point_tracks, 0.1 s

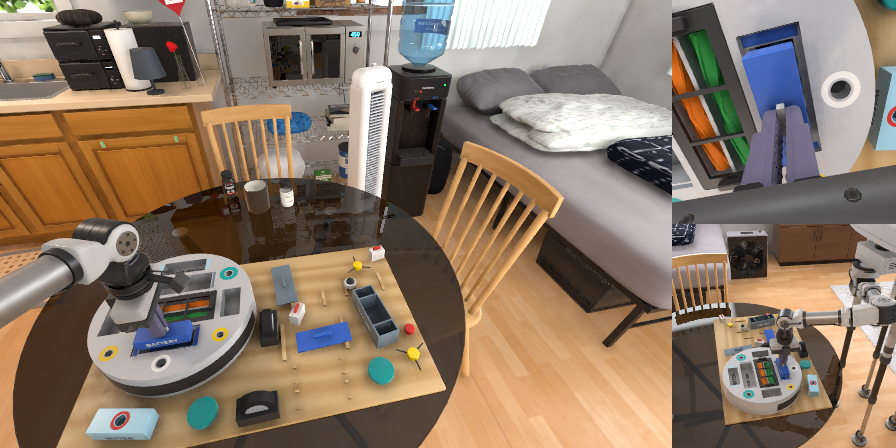R -345 203 609, 0 79 61, 20 60 -77, 5. Base. Camera 655, 0 -79 -61
0: (133.5, 285.9, 0.536)
1: (159.6, 321.5, 0.619)
2: (156.6, 332.6, 0.599)
base: (0.000, 0.000, 0.000)

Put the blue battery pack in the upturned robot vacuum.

0: (134.0, 286.7, 0.537)
1: (159.7, 323.2, 0.618)
2: (157.2, 332.0, 0.603)
